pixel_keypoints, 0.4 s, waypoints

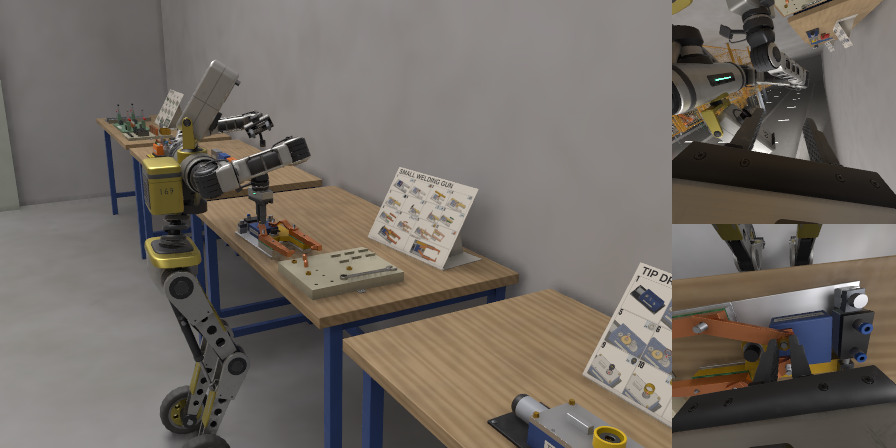R -282 -16 2452, 0 95 30, -57 -25 78, 16. L -294 -363 2538, 20 36 -91, 89 -45 2, 56. Base. Camera 1664, 0 -95 -30

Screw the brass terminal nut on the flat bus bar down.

R424446500424494502426491498 L422351500433354500416367500 B500500500
